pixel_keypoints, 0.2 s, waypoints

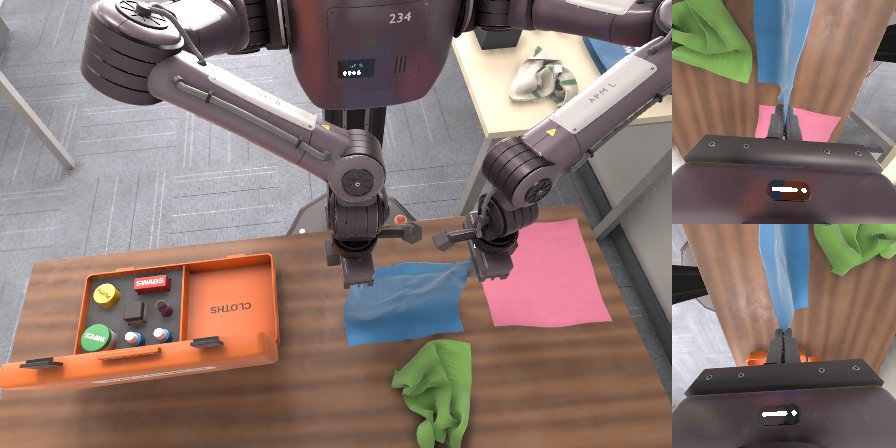R 30 90 803, 2 51 86, 12 85 -51, 2. L 255 84 845, 2 51 86, -11 -86 50, 2. Base. Camera 939, -2 -51 -86

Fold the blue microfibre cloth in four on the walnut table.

R515520530514561525515573528 L648514529629554524631565527 B500500500
